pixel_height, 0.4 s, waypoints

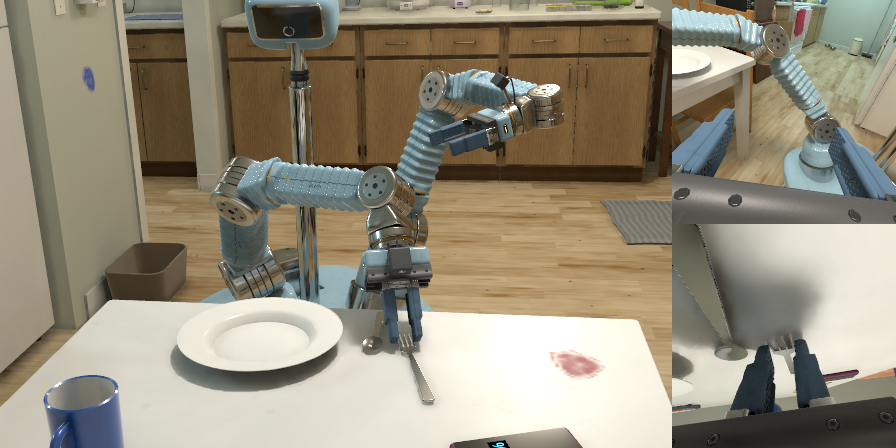R 81 541 1096, 7 73 -68, 99 0 10, 23. L 202 388 1614, -93 23 -27, -27 4 96, 94. Camera 562, -1 32 95, 100 3 0

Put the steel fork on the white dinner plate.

R364292073500509500477 L445141174500500500500
